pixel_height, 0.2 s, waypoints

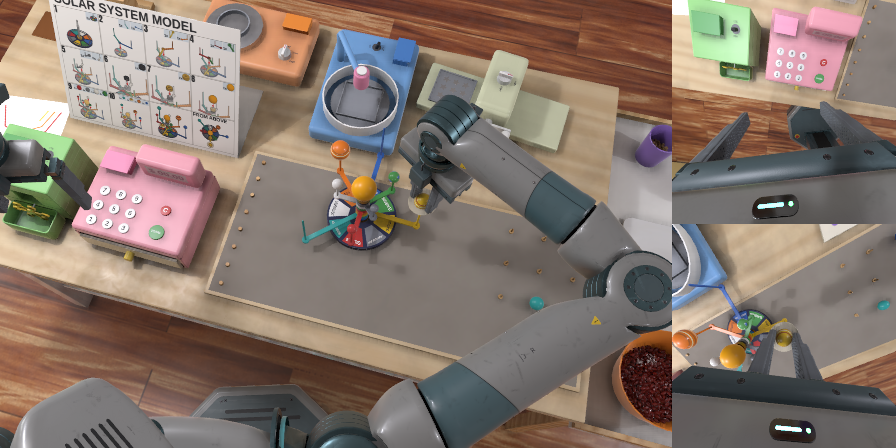R 159 989 448, 0 100 0, 64 0 -77, 30. L -494 873 390, 0 100 0, 100 0 4, 128. Base. Camera 1177, -1 93 37, 100 1 0

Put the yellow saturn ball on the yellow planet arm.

R423198188500500500470 L042201305500500500500 B500500500
